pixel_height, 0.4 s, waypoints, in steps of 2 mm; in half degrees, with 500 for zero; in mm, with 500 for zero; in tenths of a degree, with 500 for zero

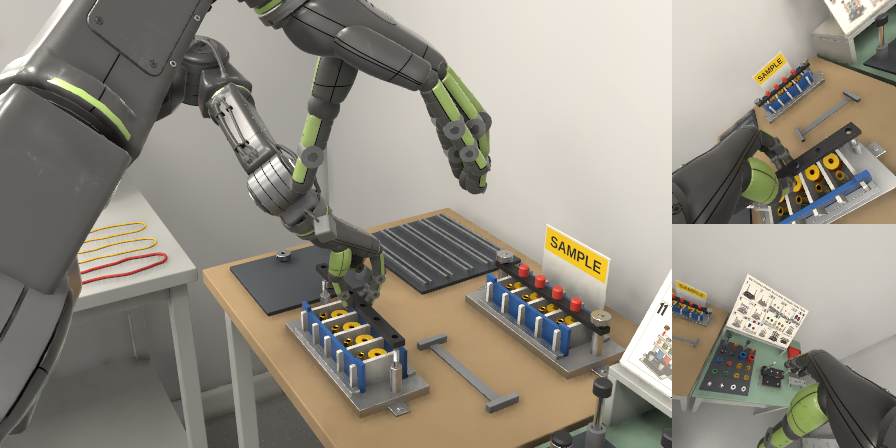R 29 208 522, 0 100 0, 100 0 10, 96, tips 15 -12 123, 21 106 124, 4 106 125, -13 107 122, -28 104 102. L 13 586 980, 0 100 0, -89 0 -45, 13, tips 14 -34 124, 23 -61 126, 6 -62 125, -10 -43 55, -22 -42 51. Base. Camera 1542, -1 43 90, 100 3 0

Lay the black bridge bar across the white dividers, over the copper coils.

R383170667t500500500 L356299476500500500487t502480493i499510497m500509496r500501500l500500500 B500500500
